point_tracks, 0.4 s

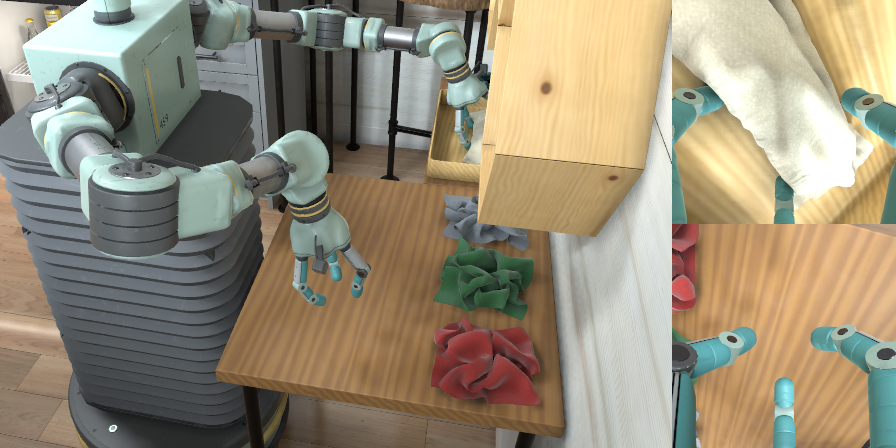R 2 101 1064, 25 79 55, -86 -8 50, 50, tips 0 -33 146, 29 16 146, -28 17 147. L 354 -229 1606, 45 76 47, 87 -25 -42, 103, tips 0 58 147, 52 -30 147, -52 -30 147. Base. Camera 846, 0 -79 -62
0: (316.5, 226.7, 0.998)
1: (355.2, 288.5, 1.047)
2: (317.7, 283.0, 1.082)
3: (0.000, -0.033, 0.146)
4: (0.029, 0.016, 0.146)
5: (-0.028, 0.017, 0.147)
10: (463.0, 86.7, 1.550)
11: (505.2, 121.0, 1.580)
12: (456.6, 136.7, 1.632)
13: (0.000, 0.058, 0.147)
14: (0.052, -0.030, 0.147)
15: (-0.052, -0.030, 0.147)
base: (0.000, 0.000, 0.000)

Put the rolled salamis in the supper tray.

0: (316.4, 226.7, 0.998)
1: (355.2, 288.5, 1.047)
2: (317.6, 282.9, 1.082)
3: (0.000, -0.034, 0.146)
4: (0.028, 0.016, 0.146)
5: (-0.028, 0.016, 0.146)
10: (459.0, 87.4, 1.552)
11: (505.2, 117.4, 1.574)
12: (459.9, 137.4, 1.631)
14: (0.051, -0.029, 0.147)
15: (-0.049, -0.029, 0.147)
